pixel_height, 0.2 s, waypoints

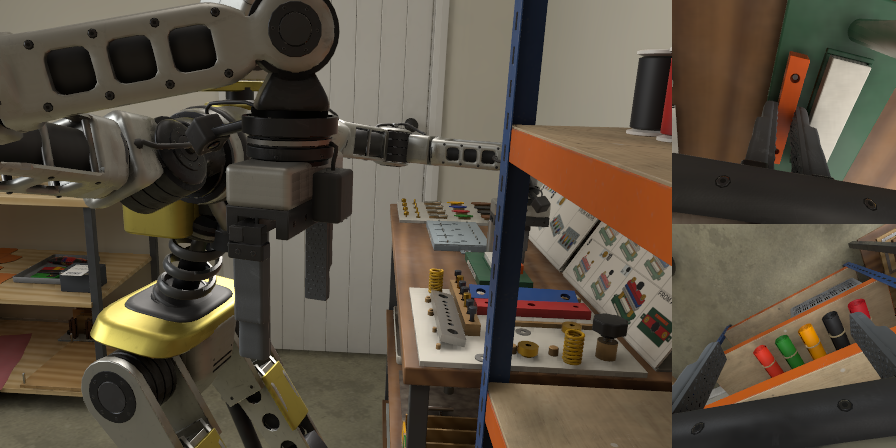R -33 178 432, 0 100 0, 33 0 94, 110. L 385 360 1182, 0 100 0, -100 0 7, 13. Base. Camera 399, 0 24 97, 100 -2 0

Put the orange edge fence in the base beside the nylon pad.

L514257038500500500487 B500500500
